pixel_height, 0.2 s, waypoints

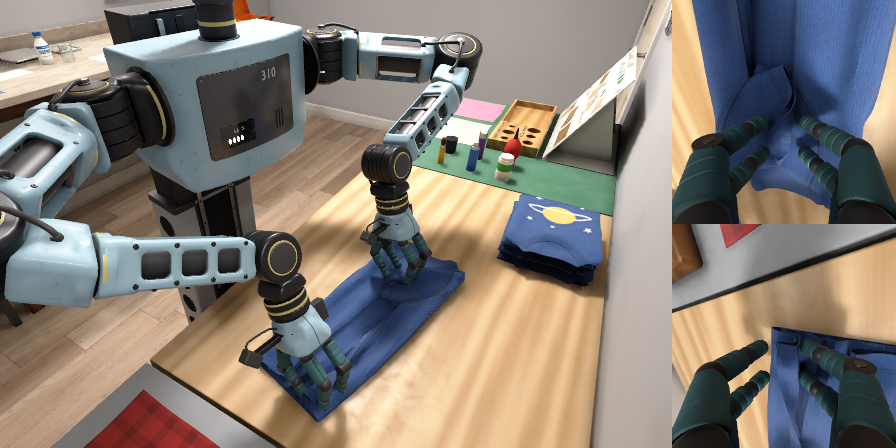R -22 556 358, 30 91 -28, -67 42 62, 30, tips 18 -23 131, 19 23 131, -19 23 131, -19 -23 131. L 129 552 611, 19 97 -17, -71 25 65, 30, tips 19 23 131, 19 -23 131, -19 -23 131, -19 23 131. Base. Camera 584, 0 58 81, 100 0 0

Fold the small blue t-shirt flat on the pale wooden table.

R316381030513500514501i500500500m500501500r500499500 L397266035507500507499t500500500i500500500m500500500r500500500 B500500500
